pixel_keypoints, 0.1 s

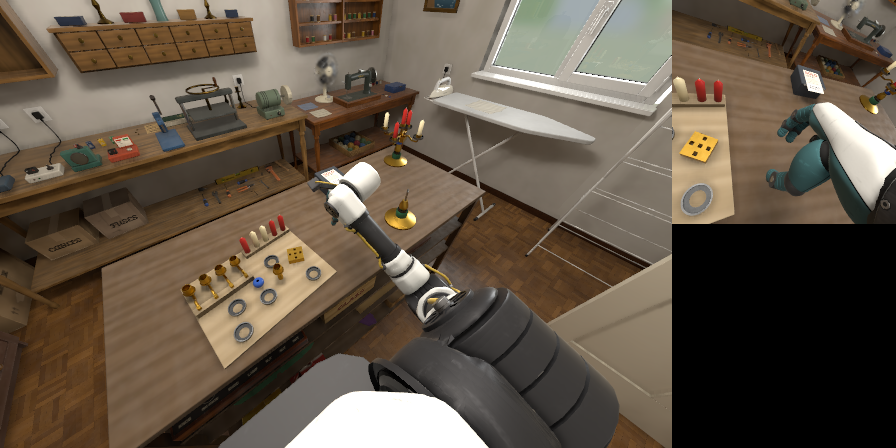R -12 -30 710, -19 71 68, -16 -70 69, 47, tips 15 16 124, 23 78 125, 7 77 125, -10 40 66, -21 39 59. Base. Head -37 46. Camera 696, 0 -69 -72

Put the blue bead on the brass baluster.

R483444480483501487476483473t500500500i500500500m500500500r500501499l500500500 E500500
